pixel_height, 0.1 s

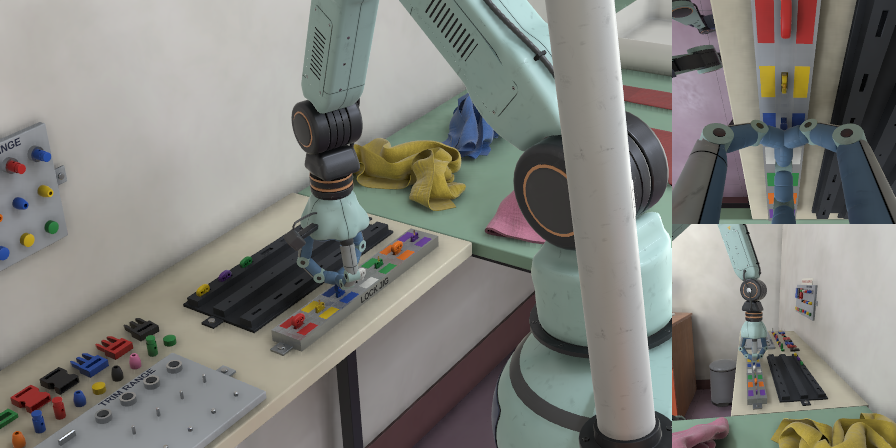R -54 819 1389, 0 100 1, -40 -1 92, 0, tips 0 -6 131, 5 3 131, -6 3 131. Base. Camera 855, -3 46 89, 100 7 0

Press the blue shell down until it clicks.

R340290024499500499519t500517486i477486476m524486475
